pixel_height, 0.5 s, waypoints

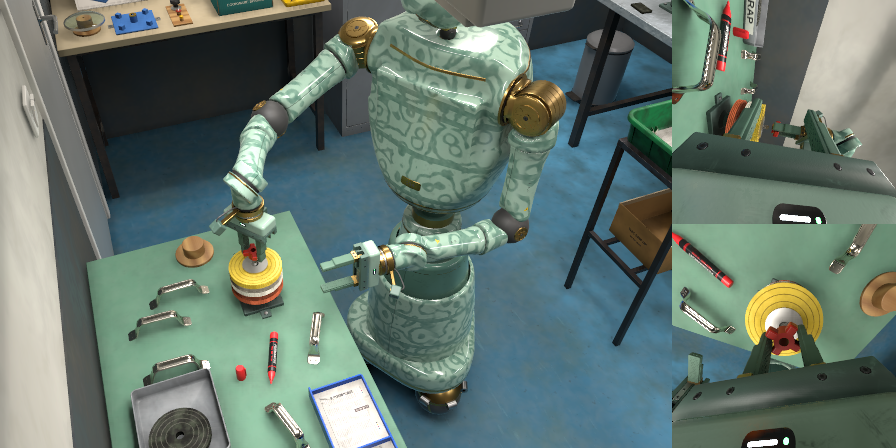R -191 1060 1017, -1 100 -1, -85 0 53, 35. L -21 1068 946, -93 0 -37, 0 -100 0, 60. Base. Camera 1220, 0 69 72, 100 0 0

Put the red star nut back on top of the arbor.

R253257140500508500490 L326276152 B500500500
